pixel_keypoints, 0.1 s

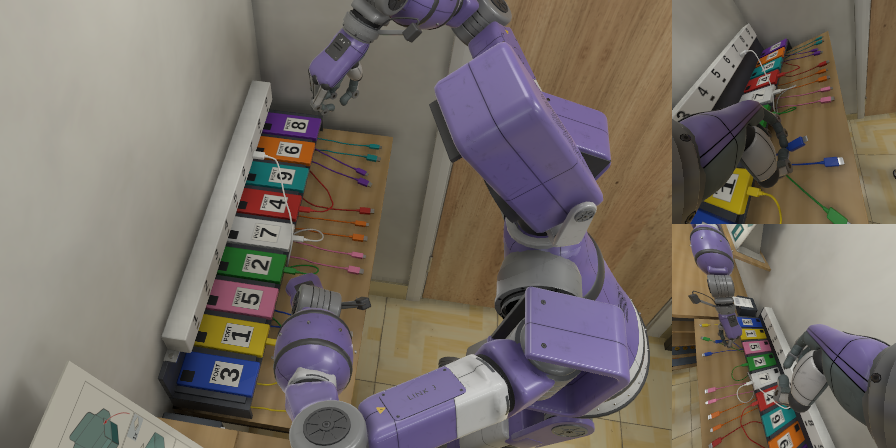R 1 -208 1146, 0 58 82, -81 48 -33, 4, tips 18 33 107, 18 61 108, 6 44 74, -10 40 66. L -41 173 1255, 5 61 79, 33 74 -59, 0, tips 17 -37 107, 22 -52 108, 7 -45 63, -10 -43 56. Base. Camera 2078, 0 -58 -82

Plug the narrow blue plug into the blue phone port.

R499246500504322499495329501t500500500i500500500m500499500r500500500 L464584480473639483467628482t501492496i499506496m500500499r500500499 B500500500
